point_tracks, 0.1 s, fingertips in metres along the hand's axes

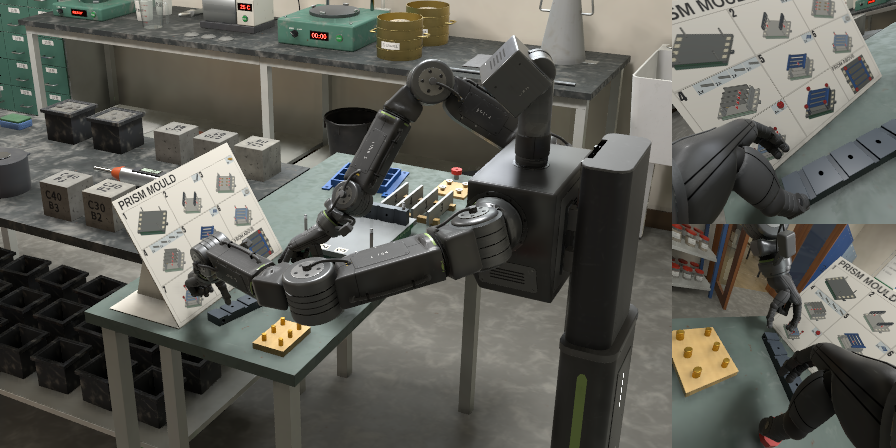R -73 112 2022, -6 96 27, -100 -8 3, 52, tips 13 7 105, 20 72 106, 6 71 105, -8 34 56, -18 33 50. L -252 152 1994, 26 74 62, 71 28 -64, 52, tips 13 -7 104, 20 -71 105, 5 -71 105, -9 -34 55, -18 -32 50. Base. Camera 1815, -1 -91 -41
0: (304.0, 221.5, 1.989)
1: (317.5, 276.2, 2.020)
2: (284.5, 273.7, 2.023)
3 thumb: (0.013, 0.007, 0.105)
4 index: (0.020, 0.072, 0.106)
5 middle: (0.006, 0.071, 0.105)
6 ring: (-0.008, 0.034, 0.056)
7 little: (-0.018, 0.033, 0.050)
10: (196.2, 254.1, 1.919)
11: (227.1, 300.1, 1.971)
12: (205.8, 288.9, 2.017)
13 thumb: (0.013, -0.007, 0.104)
14 index: (0.020, -0.071, 0.105)
15 middle: (0.005, -0.071, 0.105)
16 ring: (-0.009, -0.034, 0.055)
17 little: (-0.018, -0.032, 0.050)
base: (0.000, 0.000, 0.000)

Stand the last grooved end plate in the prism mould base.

0: (294.2, 221.5, 2.007)
1: (305.8, 277.2, 2.030)
2: (274.5, 271.8, 2.047)
7 little: (-0.017, 0.033, 0.050)
10: (196.1, 254.0, 1.919)
11: (227.1, 300.0, 1.971)
12: (205.7, 288.8, 2.016)
14 index: (0.020, -0.072, 0.105)
